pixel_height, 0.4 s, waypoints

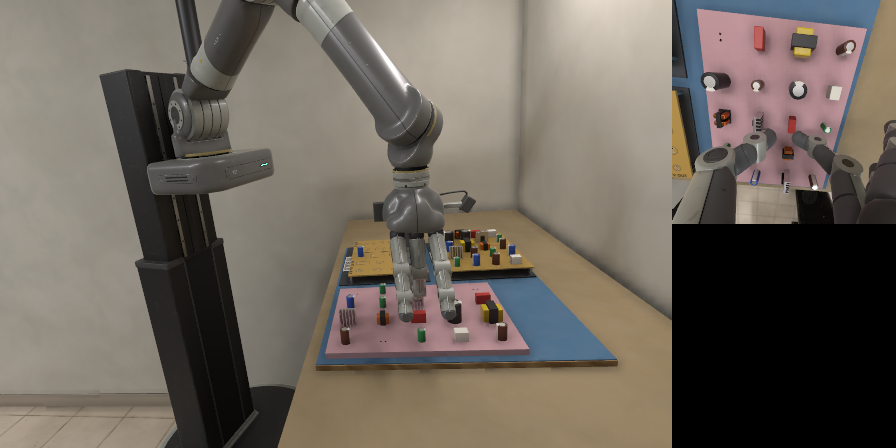R 112 292 630, 0 100 1, -6 1 -100, 20, tips 0 -22 176, 30 124 157, 0 21 178, -30 124 157. Base. Camera 381, -3 26 97, 100 10 0

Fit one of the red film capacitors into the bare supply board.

R416289083499505499499t500500500i500500500m500499500r500500500 B500500500
